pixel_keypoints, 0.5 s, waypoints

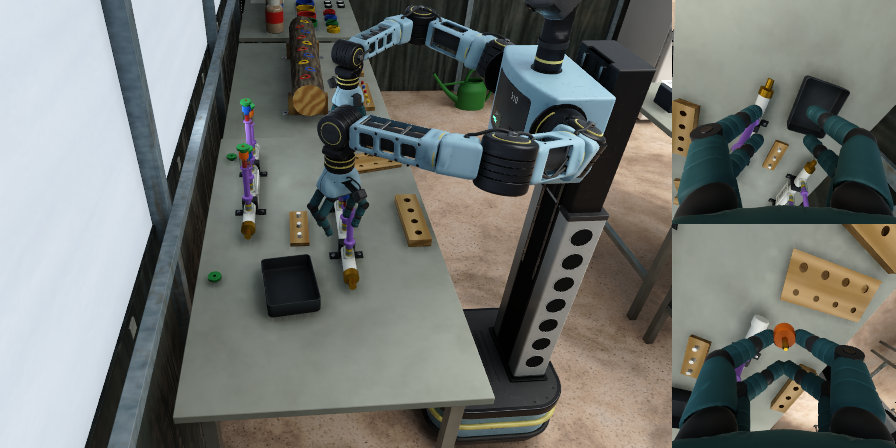R 35 -272 1549, 2 78 63, 82 -37 44, 16, tips 19 -16 129, 19 17 130, -19 5 126, -19 -5 126. L 4 -6 1140, -2 79 61, -87 28 -40, 46, tips 19 31 131, 19 -31 131, -19 -32 131, -19 31 131. Base. Camera 904, 2 -79 -61

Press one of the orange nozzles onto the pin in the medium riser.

R506302426504366432510362428t499530483i500456467m500469475r500531475 L498498494483575491511557497t500501500i500500500m500500500r500500500
